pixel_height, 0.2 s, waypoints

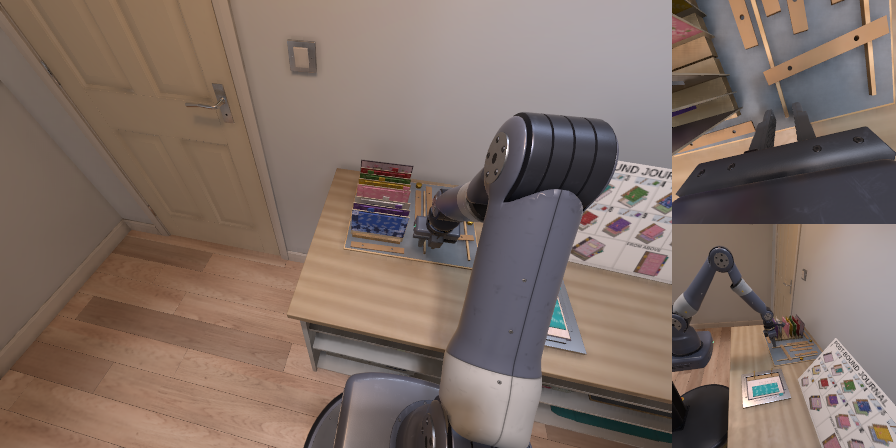R 270 684 491, 5 97 22, 98 0 -19, 27. Base. Camera 731, 0 77 64, 100 0 0

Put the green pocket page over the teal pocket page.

R426243045501500500500 B500500500
